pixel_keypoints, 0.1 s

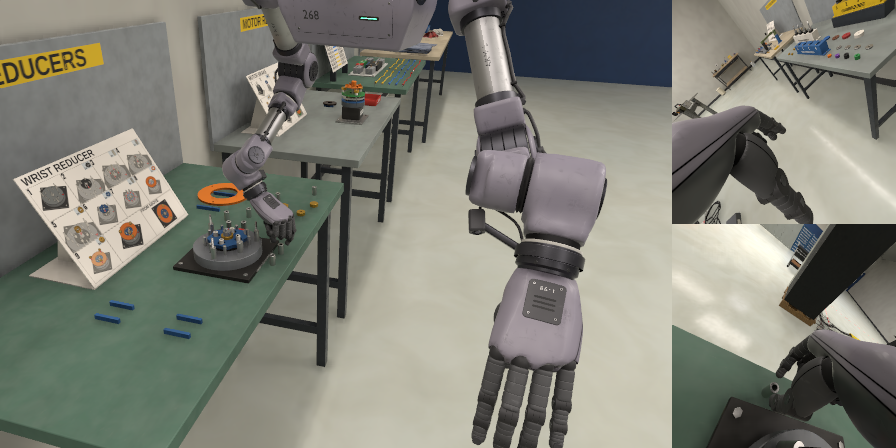R -151 43 1316, -3 89 46, 90 22 -37, 12, tips 16 27 125, 22 66 126, 5 43 74, -11 40 66, -27 37 60. L 173 180 516, -3 89 46, 42 -41 81, 96, tips 15 12 123, 26 -105 124, 5 -106 125, -16 -106 122, -40 -102 103. Base. Camera 692, 3 -89 -46

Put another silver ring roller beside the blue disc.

R442468505437525505451531503t500499500i500500500m500500500r500500500l500500500 L684614499 B500500500
